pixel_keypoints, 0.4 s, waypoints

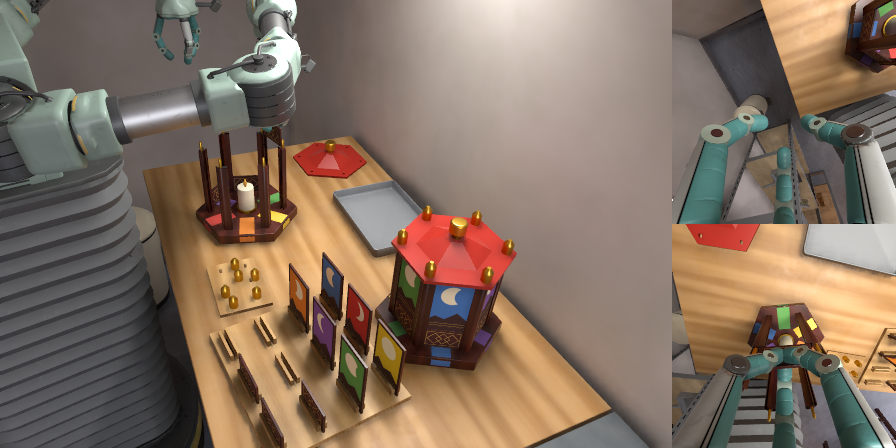R -136 -214 1114, -6 82 57, 6 57 -82, 0, tips 0 -7 146, 6 2 145, -9 6 146. L -368 -408 1244, -4 80 60, 55 52 -66, 43, tips 0 30 147, 25 -15 147, -25 -15 147. Base. Camera 713, 4 -80 -60

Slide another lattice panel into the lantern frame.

R436273503436351505436359501t500514492i483492488m519488487 L340167500353253498343239502i500500500m500500500 B500500500
